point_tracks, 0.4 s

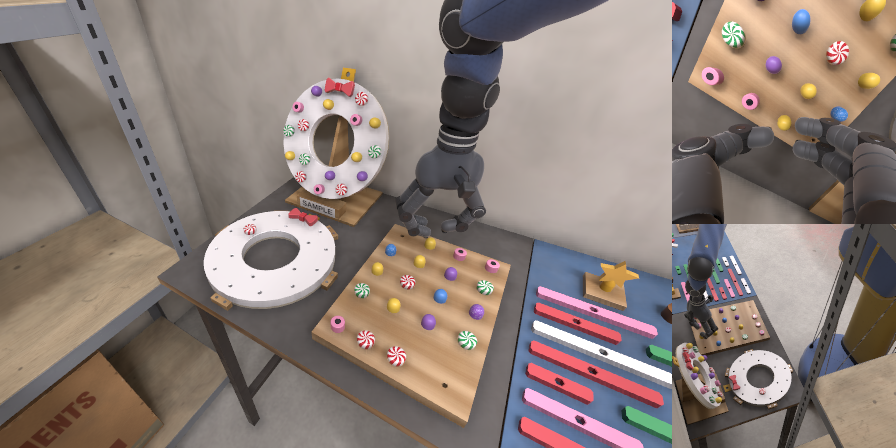R 193 12 624, 0 78 63, -100 0 1, 23, tips 0 -23 159, 15 22 161, -15 22 160. Base. Camera 1263, -1 -78 -62
0: (446.6, 175.9, 0.548)
1: (444.1, 229.1, 0.624)
2: (422.3, 229.0, 0.624)
3: (0.000, -0.023, 0.159)
4: (0.015, 0.022, 0.161)
5: (-0.015, 0.022, 0.160)
base: (0.000, 0.000, 0.000)

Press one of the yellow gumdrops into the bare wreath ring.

0: (444.4, 187.9, 0.564)
1: (442.4, 238.4, 0.640)
2: (421.2, 238.3, 0.640)
5: (-0.015, 0.021, 0.160)
